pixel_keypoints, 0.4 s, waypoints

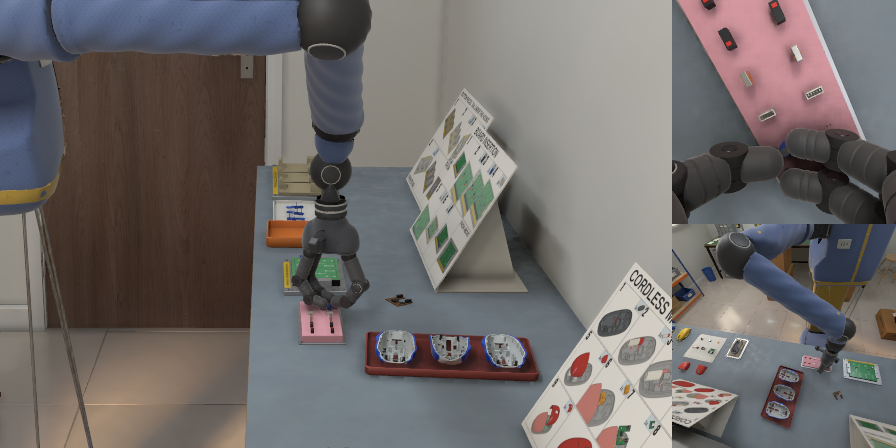R -9 154 2118, 0 96 29, -89 -13 43, 0, tips 0 -12 159, 15 10 162, -15 8 160. Base. Camera 1554, 2 -96 -29

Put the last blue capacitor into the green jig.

R494511498499602499489601498t500503498i500496497m500499499 B500500500
